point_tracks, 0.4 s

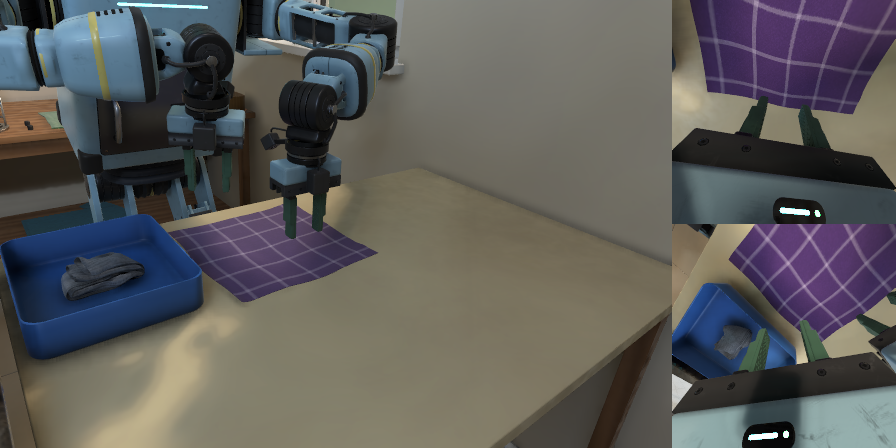R -209 -68 797, -11 84 53, 99 4 14, 43. L -55 5 832, -6 90 43, 80 -22 56, 44. Base. Camera 1246, 5 -90 -42
0: (206.0, 111.6, 0.734)
1: (188.5, 180.7, 0.792)
2: (227.9, 182.7, 0.801)
10: (305.6, 159.2, 0.780)
11: (318.5, 221.8, 0.850)
12: (287.4, 230.1, 0.814)
base: (0.000, 0.000, 0.000)

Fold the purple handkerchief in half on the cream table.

0: (229.9, 120.3, 0.843)
1: (209.9, 180.5, 0.897)
2: (243.5, 178.5, 0.923)
10: (305.0, 158.9, 0.779)
11: (318.2, 221.6, 0.849)
12: (287.1, 230.0, 0.813)
